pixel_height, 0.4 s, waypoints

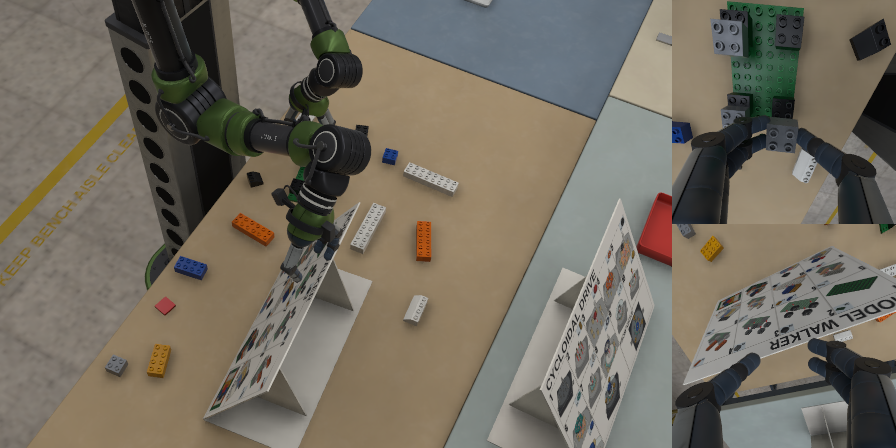R -20 1208 777, -1 100 -5, 63 4 77, 52, tips 0 -35 145, 12 34 146, -12 34 147. L -32 1456 1288, 2 100 -1, -95 2 30, 25, tips 0 19 144, 12 -23 146, -12 -23 147. Base. Camera 1536, 2 82 58, 100 -2 0

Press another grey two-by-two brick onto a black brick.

R306263327500501501501t500500500i500500500m500500500 L311136072500498499485t500470485i500528489m500528488 B500500500
